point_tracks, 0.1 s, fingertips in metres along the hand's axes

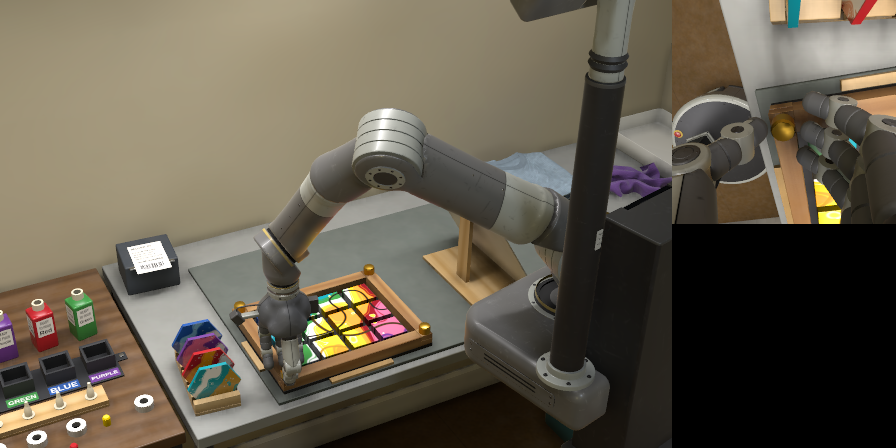R -96 274 2027, 1 85 53, -24 -51 83, 31, tips 0 -28 176, 30 26 178, 0 26 178, -30 25 178. Base. Camera 1363, -1 -85 -52
0: (283.5, 314.9, 1.964)
1: (288.2, 373.1, 2.006)
2: (282.8, 356.6, 2.048)
3 thumb: (0.000, -0.028, 0.176)
4 index: (0.030, 0.026, 0.178)
5 middle: (0.000, 0.026, 0.178)
6 ring: (-0.030, 0.025, 0.178)
base: (0.000, 0.000, 0.000)

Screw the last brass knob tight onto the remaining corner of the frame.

0: (283.3, 314.8, 1.964)
1: (293.8, 371.1, 2.011)
2: (276.9, 358.6, 2.043)
5 middle: (0.000, 0.027, 0.178)
